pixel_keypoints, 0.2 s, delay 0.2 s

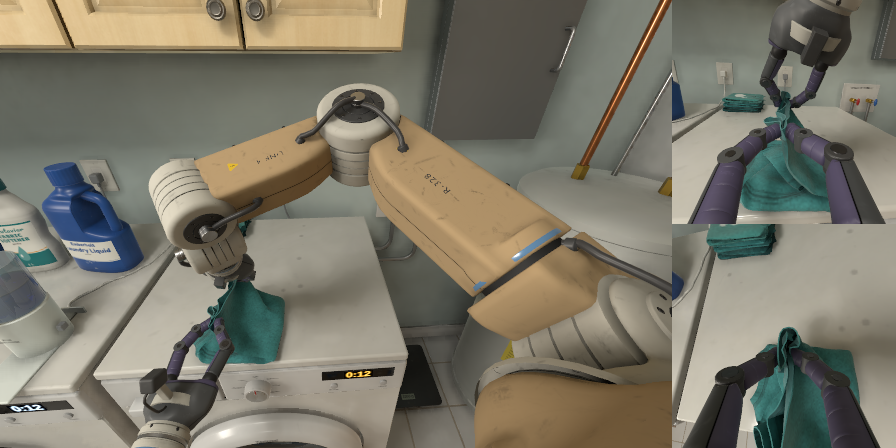R -213 109 555, -23 38 90, 97 16 19, 0, tips 0 -7 147, 0 9 149. L -212 178 465, 2 -57 82, 100 -6 -6, 0, tips 0 8 147, 0 -9 148. Base. Head -45 31. Camera 498, 0 -85 -52

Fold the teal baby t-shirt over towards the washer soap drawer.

R378567509388584513398583512t500523487i500466480 L341772514378656511369660516t500478487i500532481 B500500500
